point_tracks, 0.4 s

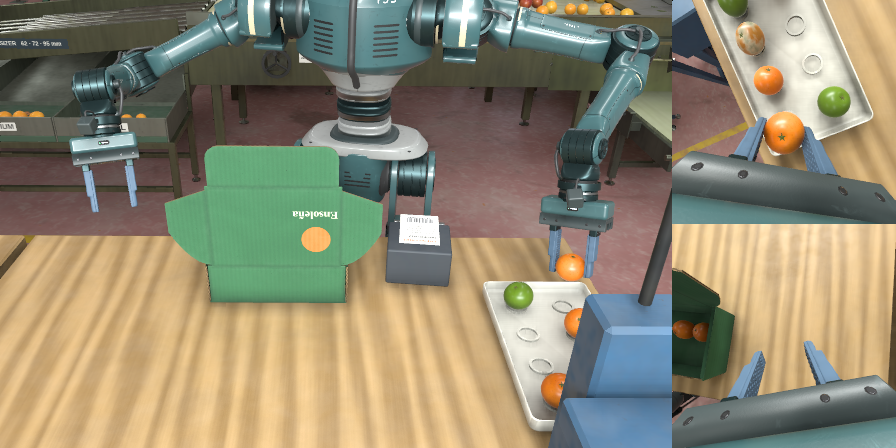R -398 -38 1135, 14 99 8, -94 16 -29, 55. L 410 76 1102, -3 98 19, -79 -14 59, 48. Base. Camera 692, 1 -87 -49
0: (102.2, 135.4, 1.126)
1: (135.1, 198.9, 1.146)
2: (91.5, 205.1, 1.124)
10: (576.8, 198.3, 1.079)
11: (550.5, 262.9, 1.122)
12: (590.3, 269.8, 1.082)
base: (0.000, 0.000, 0.000)

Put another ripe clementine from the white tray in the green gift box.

10: (581.0, 176.0, 1.062)
11: (554.8, 242.5, 1.105)
12: (594.1, 248.6, 1.065)
